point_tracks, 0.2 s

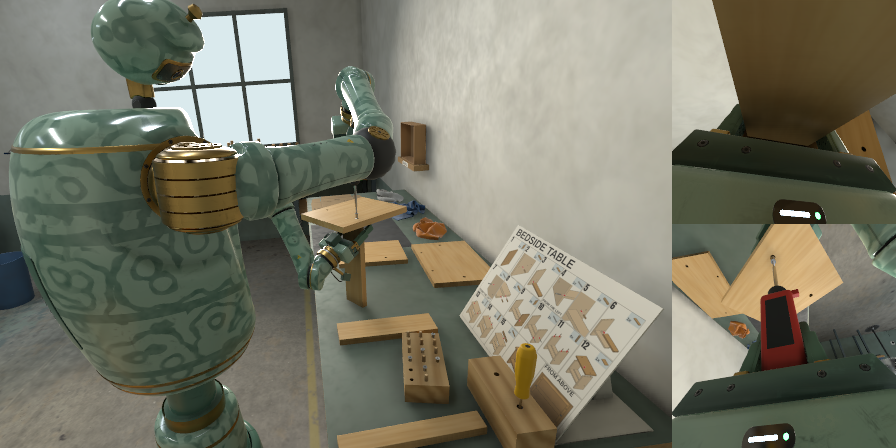R 46 -185 1038, 0 67 74, -99 11 -9, 42. L 68 5 1124, 65 -67 37, -63 -21 74, 76. Base. Camera 1443, -7 -94 -32
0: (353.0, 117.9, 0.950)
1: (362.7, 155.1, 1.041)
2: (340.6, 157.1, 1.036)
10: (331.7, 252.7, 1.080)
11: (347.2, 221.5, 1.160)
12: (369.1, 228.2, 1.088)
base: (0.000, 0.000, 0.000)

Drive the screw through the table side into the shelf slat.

0: (353.2, 120.3, 0.952)
1: (361.5, 157.2, 1.044)
2: (343.1, 158.8, 1.040)
10: (332.0, 253.0, 1.080)
11: (348.0, 221.9, 1.156)
12: (367.9, 227.9, 1.094)
